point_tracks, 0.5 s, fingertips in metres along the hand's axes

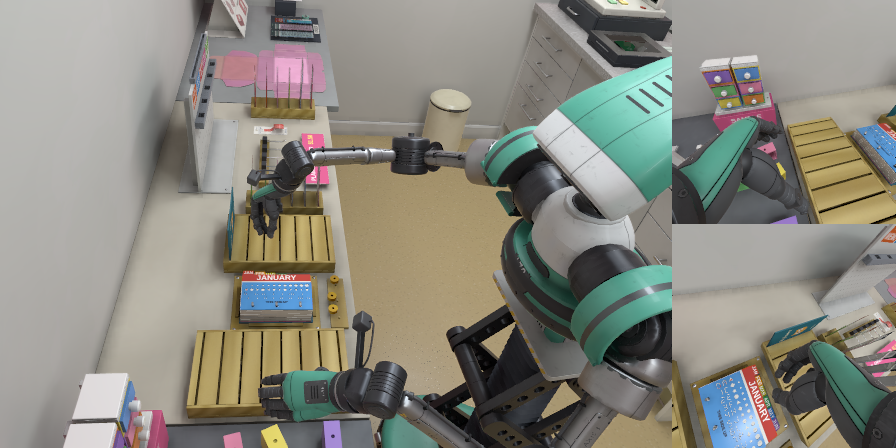R -166 16 1272, -1 93 37, -67 -29 69, 13, tips 15 32 124, 24 61 125, 6 61 125, -10 40 66, -21 39 60. L -65 279 940, -17 26 95, 98 -4 18, 96, tips 15 12 123, 21 -106 124, 4 -106 125, -13 -107 122, -28 -104 102. Base. Camera 1001, 9 -75 -65
0: (263.9, 181.8, 1.228)
1: (269.8, 231.9, 1.261)
2: (261.7, 227.7, 1.284)
3 thumb: (0.015, 0.032, 0.124)
4 index: (0.024, 0.061, 0.125)
5 middle: (0.006, 0.061, 0.125)
6 ring: (-0.010, 0.040, 0.066)
7 little: (-0.021, 0.039, 0.060)
10: (306.0, 383.1, 0.826)
11: (330.4, 378.1, 0.950)
12: (265.1, 384.1, 0.929)
13 thumb: (0.015, 0.012, 0.123)
14 index: (0.021, -0.106, 0.124)
15 middle: (0.004, -0.106, 0.125)
16 ring: (-0.013, -0.107, 0.122)
17 little: (-0.028, -0.104, 0.102)
base: (0.000, 0.000, 0.000)

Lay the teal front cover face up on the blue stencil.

0: (236.7, 159.5, 1.276)
1: (243.9, 205.4, 1.329)
2: (233.0, 201.9, 1.342)
10: (305.9, 382.9, 0.826)
11: (330.4, 377.9, 0.950)
12: (265.0, 384.0, 0.929)
